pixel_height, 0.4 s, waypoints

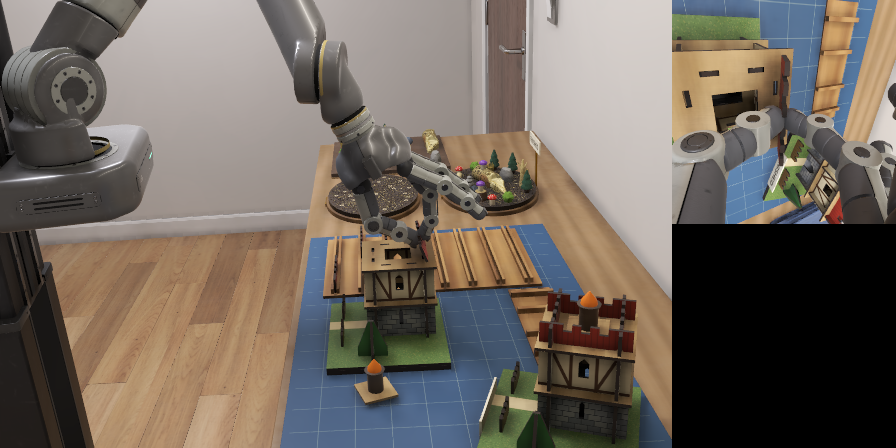R 87 447 1066, 44 90 -2, 89 -45 -3, 0, tips 0 -11 175, 30 95 176, 0 8 177, -30 96 176. Base. Camera 624, -3 37 93, 100 8 0

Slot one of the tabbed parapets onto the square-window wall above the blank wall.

R413233172500500505500t500519490i500500500m500470482r500500500 B500500500
